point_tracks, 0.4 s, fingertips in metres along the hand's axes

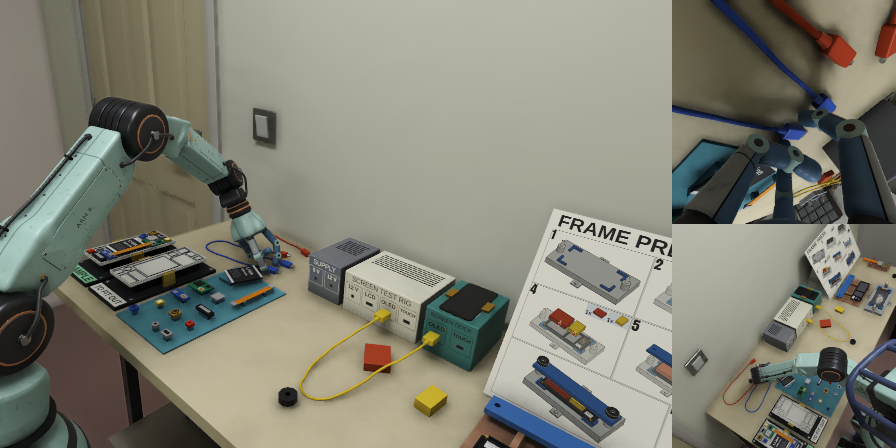R -184 111 1194, 39 90 18, 85 -28 -45, 39, tips 0 29 102, 23 13 146, -23 13 146. Base. Camera 565, 6 -93 -37
0: (245.3, 223.9, 1.173)
1: (256.1, 268.0, 1.207)
2: (273.6, 262.7, 1.180)
3 thumb: (0.000, 0.029, 0.102)
4 index: (0.023, 0.013, 0.146)
5 middle: (-0.023, 0.013, 0.146)
base: (0.000, 0.000, 0.000)

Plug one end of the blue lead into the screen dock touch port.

0: (245.2, 224.2, 1.172)
1: (257.0, 268.0, 1.205)
2: (272.4, 263.4, 1.182)
4 index: (0.016, 0.009, 0.147)
5 middle: (-0.016, 0.009, 0.147)
